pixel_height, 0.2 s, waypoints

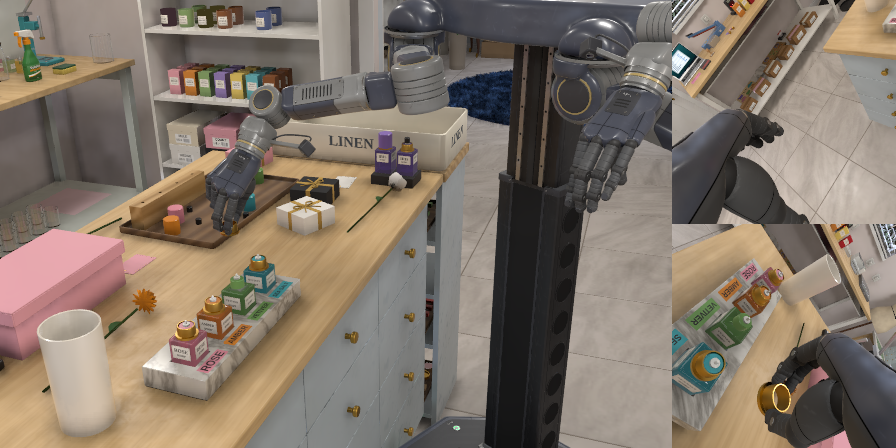R -223 576 1321, -28 96 9, -36 -2 -93, 23, tips 15 27 124, 24 65 125, 7 65 125, -10 42 56, -22 42 51. L 350 387 971, 0 100 0, 75 0 66, 96, tips 15 12 123, 21 -106 124, 4 -106 125, -13 -107 122, -28 -104 102. Base. Camera 737, -1 40 91, 100 3 0

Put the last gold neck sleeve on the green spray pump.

R232237159500501500485t501514496i499492498m500492497r500500500l501500500 L597187349 B500500500
